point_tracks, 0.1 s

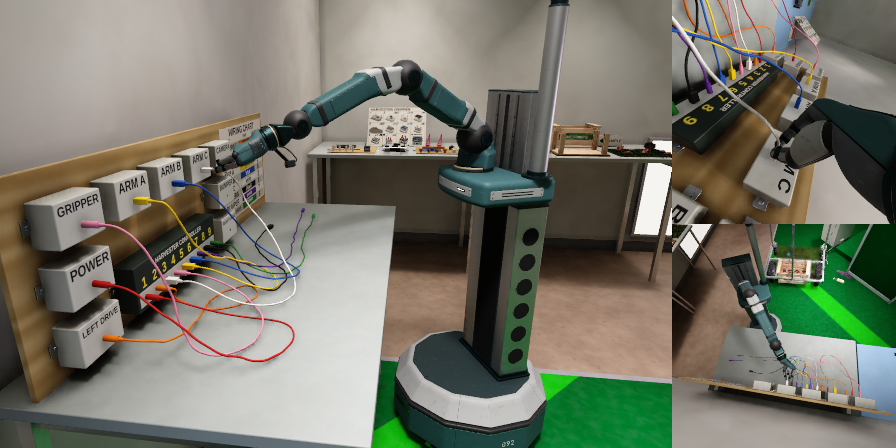R -300 -139 1159, -88 35 31, -21 30 -93, 0, tips 16 38 124, 17 54 126, 6 44 65. Base. Camera 491, -1 -95 -31
0: (255.8, 149.2, 1.121)
1: (218.2, 167.3, 1.168)
2: (214.7, 168.8, 1.149)
3: (0.016, 0.038, 0.124)
4: (0.017, 0.054, 0.126)
5: (0.006, 0.044, 0.065)
base: (0.000, 0.000, 0.000)

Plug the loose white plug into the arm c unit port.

0: (252.0, 150.1, 1.129)
1: (215.0, 168.0, 1.176)
2: (211.3, 169.5, 1.158)
3: (0.016, 0.053, 0.118)
4: (0.019, 0.037, 0.119)
5: (0.006, 0.044, 0.063)
